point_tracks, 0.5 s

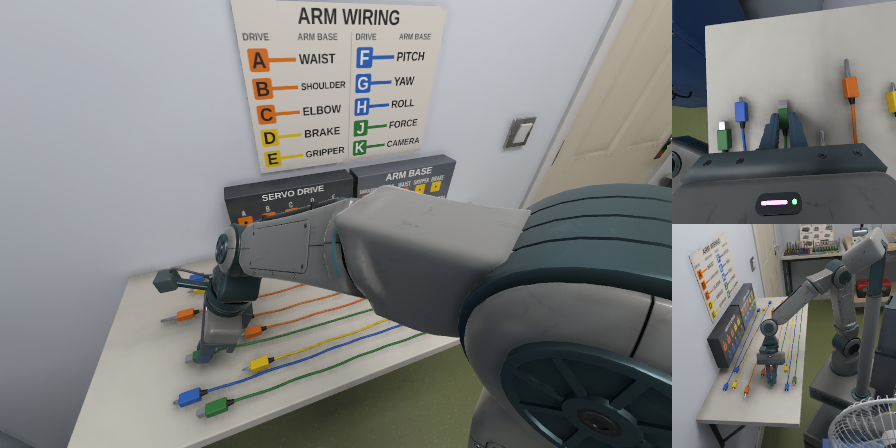R -227 218 455, -47 80 37, -33 -54 77, 13. Base. Head 6 36. Camera 463, 0 -81 -58
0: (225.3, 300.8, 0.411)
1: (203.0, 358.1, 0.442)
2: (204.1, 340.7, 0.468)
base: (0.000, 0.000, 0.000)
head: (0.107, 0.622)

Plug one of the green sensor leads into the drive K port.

0: (223.1, 295.5, 0.402)
1: (200.7, 352.3, 0.437)
2: (201.8, 338.1, 0.457)
